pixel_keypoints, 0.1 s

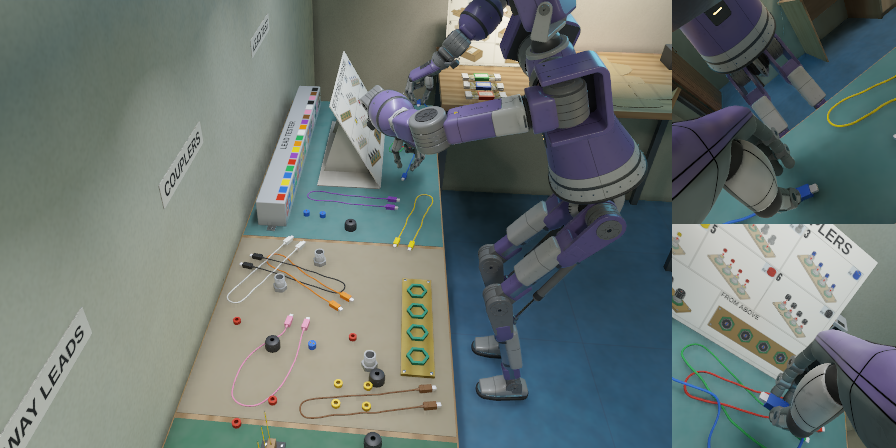R 279 -418 1943, 1 80 61, -99 -9 12, 8, tips 15 34 124, 23 57 125, 6 58 125, -10 42 56. L 214 -180 1750, 0 79 61, -98 -12 16, 22, tips 15 -28 124, 23 -65 125, 6 -66 126, -10 -40 66. Base. Camera 966, -1 -80 -60

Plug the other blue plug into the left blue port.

R584264500583315500578314500t501513496i499493497m499495498r500500501 L571363507560414508577418506t500500500i500500500m500500500r500500500 B500500500
